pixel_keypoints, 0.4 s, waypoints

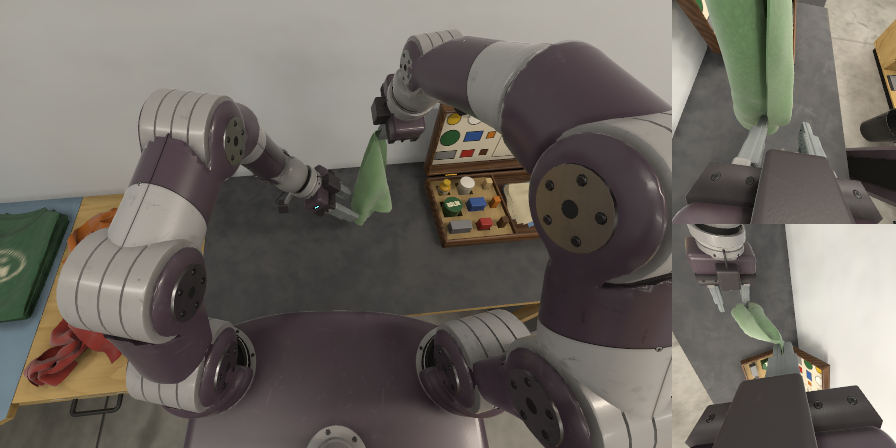R 97 -176 607, -9 8 99, -13 -99 7, 2. L 35 -41 758, 71 33 62, 2 87 -49, 45. Base. Head 0 60. Camera 834, 0 -50 -87

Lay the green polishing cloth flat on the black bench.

R569317500550371500549350500 L476442499515491501514456500 B500501500
